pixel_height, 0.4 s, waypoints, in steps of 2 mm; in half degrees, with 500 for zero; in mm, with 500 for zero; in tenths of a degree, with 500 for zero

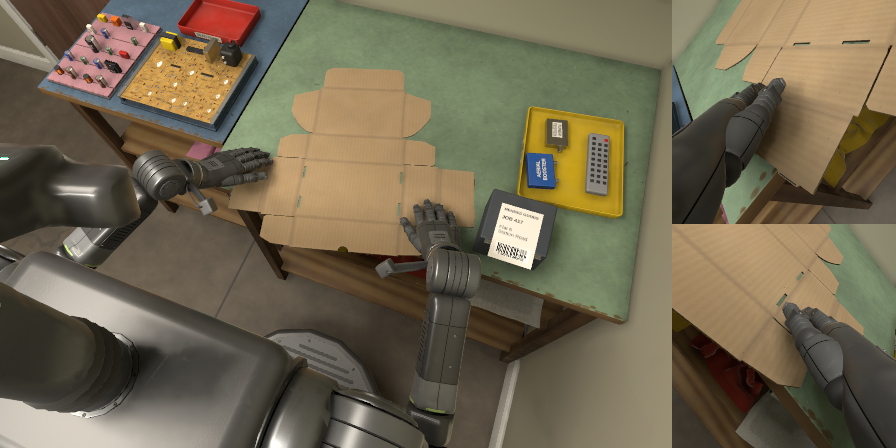R 116 853 331, 0 100 1, 1 -1 100, 31, tips 55 104 75, 27 143 97, 4 156 99, -17 145 97, -40 121 88. L -284 853 492, 1 100 1, -68 2 -74, 29, tips 56 -104 74, 27 -143 97, 4 -153 102, -18 -144 97, -39 -121 88. Base. Camera 1621, -7 90 43, 100 7 0

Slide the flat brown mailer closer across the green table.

R428241395498499500498t500500500i501500500m501494507r499501500l500502497 L237192383499499501498t499500500i500500501m502502502r500500500l500498498 B500500500
